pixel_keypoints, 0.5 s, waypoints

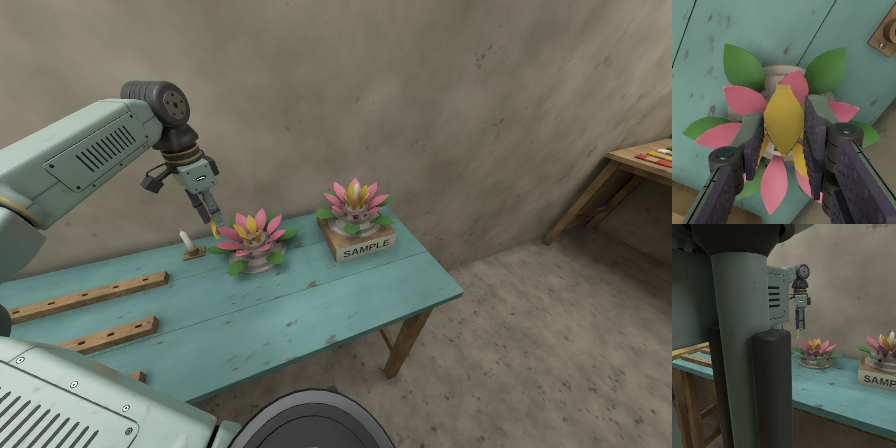R -294 -17 539, 2 75 67, -77 -41 49, 27. Base. Camera 1349, 0 -76 -65

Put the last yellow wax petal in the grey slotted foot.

R408416655424480636418470632 B500500500
